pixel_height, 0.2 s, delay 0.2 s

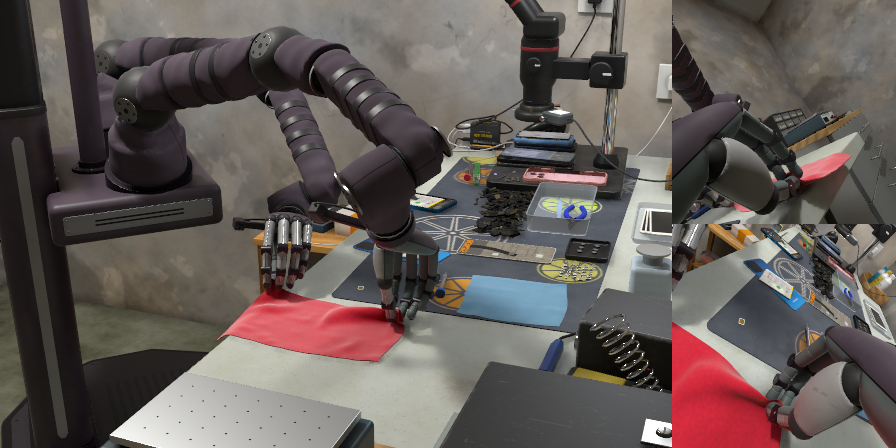R 67 544 1134, -3 100 1, 45 0 89, 0, tips 15 34 141, 22 46 142, 4 44 141, -12 42 136, -27 45 121. L -114 542 1240, -6 57 -82, -8 82 57, 0, tips 13 -37 140, 22 -45 142, 4 -46 140, -13 -42 136, -27 -45 121. Camera 564, -1 34 94, 100 3 0

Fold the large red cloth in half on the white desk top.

R390303032502502499500t502524491i497485493m500495497r500501500l500500500 L268273039505500500500t504480493i497513494m500505498r500500500
